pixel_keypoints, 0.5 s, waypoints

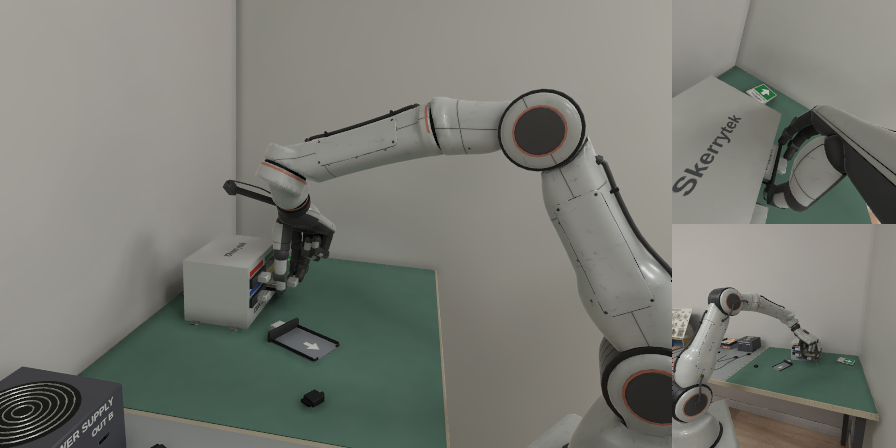R -98 112 1024, -11 95 30, 30 -25 92, 65, tips 22 15 177, 33 114 178, 9 90 178, -15 61 79, -31 59 72. Base. Camera 1251, 6 -96 -27

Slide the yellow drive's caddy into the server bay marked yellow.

R456497501441589491461562511t500493500i500513500m500524500r500498505l500498505 B500500500
